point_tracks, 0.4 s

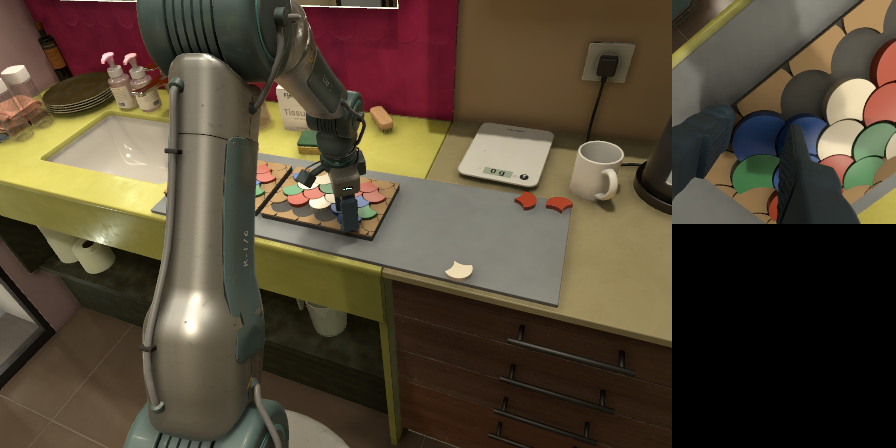R 17 -34 986, 8 59 80, -23 -77 59, 41. Base. Camera 1500, -12 -74 -67
0: (339.2, 165.3, 0.889)
1: (346.9, 217.5, 0.968)
2: (339.7, 194.9, 1.004)
base: (0.000, 0.000, 0.000)

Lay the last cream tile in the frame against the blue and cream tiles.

0: (357.7, 165.3, 0.856)
1: (364.8, 219.9, 0.933)
2: (353.3, 196.2, 0.970)
